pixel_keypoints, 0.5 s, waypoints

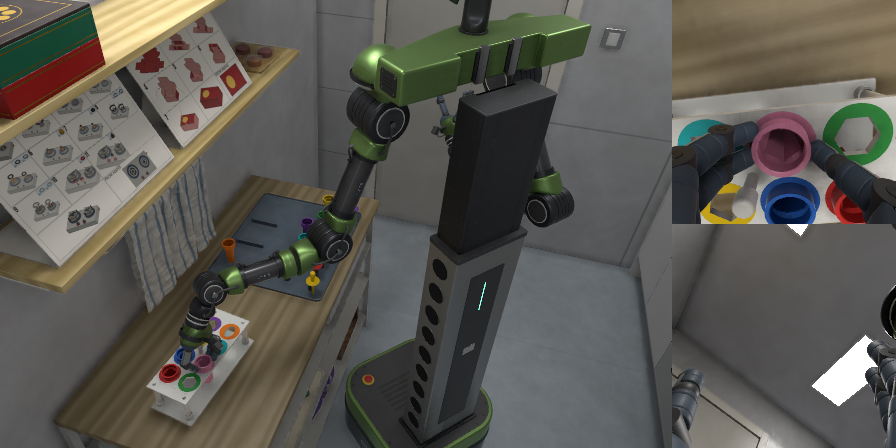R 369 -423 1747, -8 -87 -49, 49 39 -78, 126, tips 0 -75 146, 12 74 147, -12 74 147. L -361 372 1494, 0 77 64, -60 51 -62, 39, tips 0 27 145, 12 -28 147, -12 -29 147. Base. Camera 2122, 1 -78 -63

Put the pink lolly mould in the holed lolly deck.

R614354500t500500500i500500500m500500500 L360661500358717498377691503t500506500i500495500m500495500 B500500500
